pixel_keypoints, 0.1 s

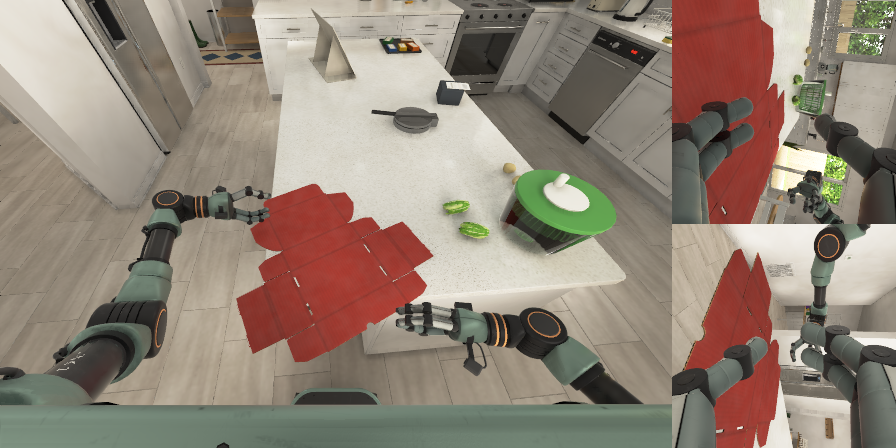R 141 199 510, -97 -1 23, -18 -63 -76, 27, tips 0 -22 145, 12 22 147, -12 22 147. L -210 -56 727, 92 -6 38, 25 -66 -71, 50, tips 0 34 146, 12 -33 147, -12 -33 146. Base. Head 0 52. Camera 647, 0 -62 -79

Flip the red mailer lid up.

R625659544564654536565645547t500504499i500497499m500497499 L384472500429459504428480495t500500500i500500500m500500500 B500500500
